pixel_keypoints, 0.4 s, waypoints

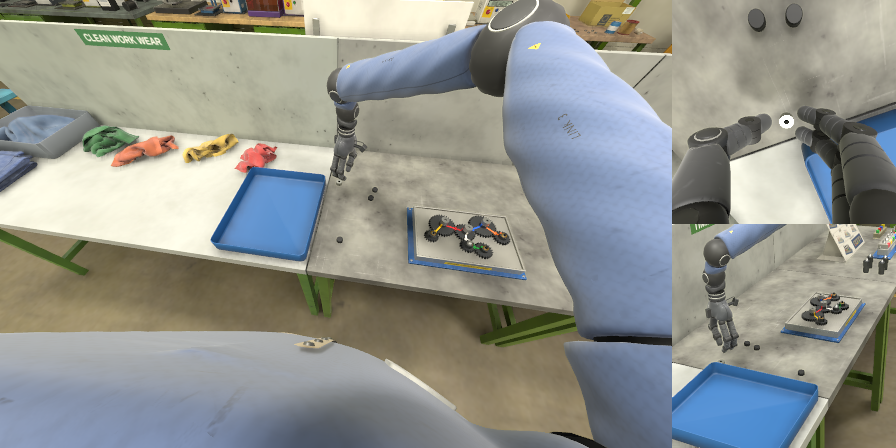R 38 -224 956, 0 59 81, -57 66 -49, 32, tips 0 -28 176, 15 27 178, -15 27 178. Base. Camera 716, 0 -58 -81

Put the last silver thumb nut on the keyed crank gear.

R503393540505424534500432541t500500500i500500500m500501500 B500500501
